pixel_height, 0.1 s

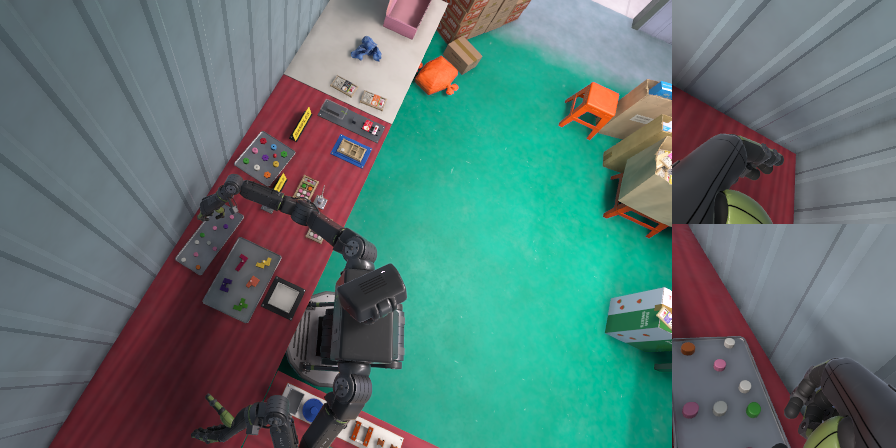R -286 1660 584, 1 98 -22, -96 -5 -26, 12, tips 17 28 106, 18 67 107, 6 43 74, -10 40 66, -22 39 59. L -200 1337 -132, -90 18 39, 29 -42 86, 96, tips 15 12 123, 21 -106 124, 4 -106 125, -13 -107 122, -28 -104 102. Base. Camera 1761, 13 93 33, 99 -14 0

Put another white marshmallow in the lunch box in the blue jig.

R208230061510497504500t500500500i500500500m500500500r500500500l500500499 L202415424500500500500 B500500500
